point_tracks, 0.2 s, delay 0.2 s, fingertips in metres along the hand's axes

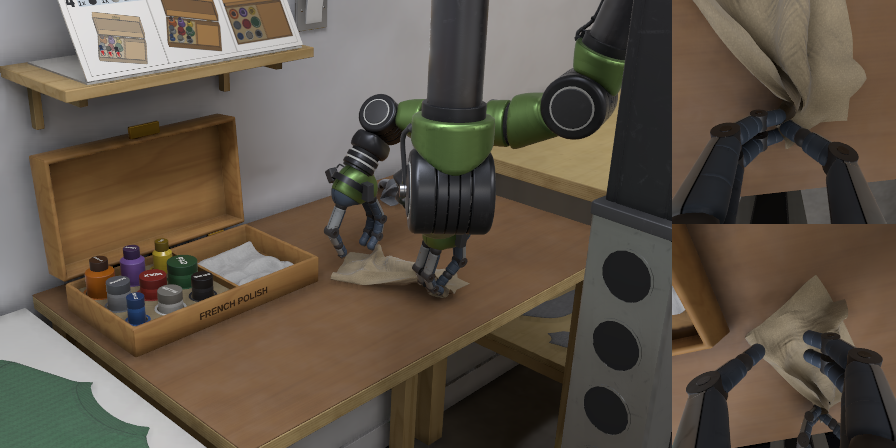R 35 38 1587, 2 91 42, 79 -28 55, 42, tips 0 -30 146, 12 29 147, -12 29 147. L 179 105 1512, -8 85 53, 83 -23 50, 0, tips 0 4 142, 12 -7 144, -12 -5 144. Base. Camera 1527, 1 -92 -39
0: (353.4, 183.0, 1.536)
1: (340.9, 248.4, 1.570)
2: (366.9, 238.7, 1.604)
3 thumb: (0.000, -0.030, 0.146)
4 index: (0.012, 0.029, 0.147)
5 middle: (-0.012, 0.029, 0.147)
10: (447.6, 225.0, 1.449)
11: (441.6, 281.5, 1.517)
12: (432.7, 284.5, 1.507)
13 thumb: (0.000, 0.004, 0.142)
14 index: (0.012, -0.007, 0.144)
15 middle: (-0.012, -0.005, 0.144)
base: (0.000, 0.000, 0.000)

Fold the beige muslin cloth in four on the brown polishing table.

0: (349.9, 190.1, 1.522)
1: (341.6, 257.1, 1.553)
2: (359.0, 243.9, 1.598)
3 thumb: (0.000, -0.029, 0.146)
4 index: (0.012, 0.028, 0.147)
5 middle: (-0.012, 0.028, 0.147)
10: (447.6, 225.0, 1.449)
11: (441.6, 281.5, 1.517)
12: (432.8, 284.5, 1.507)
13 thumb: (0.000, -0.015, 0.130)
14 index: (0.012, 0.010, 0.136)
15 middle: (-0.012, 0.009, 0.136)
